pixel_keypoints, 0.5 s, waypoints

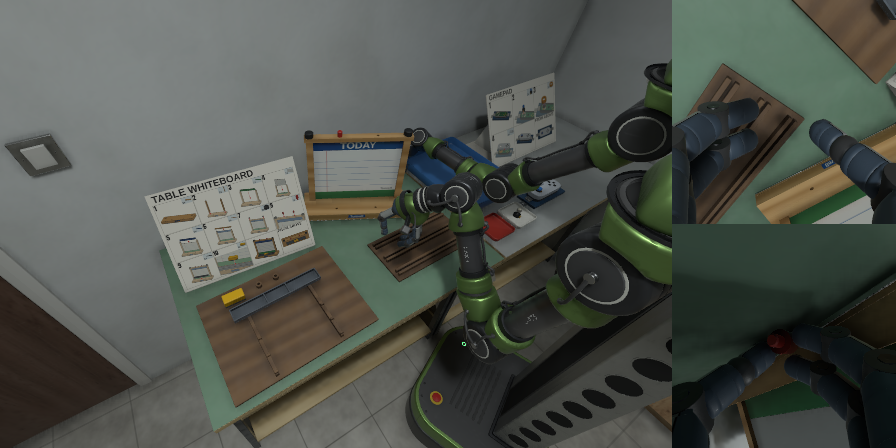R 167 -142 1302, -48 88 0, 63 35 -69, 8, tips 0 -15 146, 12 14 147, -12 7 147. L 156 30 902, -23 59 77, -88 -47 9, 34, tips 0 26 146, 12 -25 147, -12 -25 147. Base. Camera 874, 1 -68 -73

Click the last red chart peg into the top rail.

R557404500540443497543444503t500508497i500491497m500497498 L575473500549509499565521500t500500500i500500500m500500500 B500500500
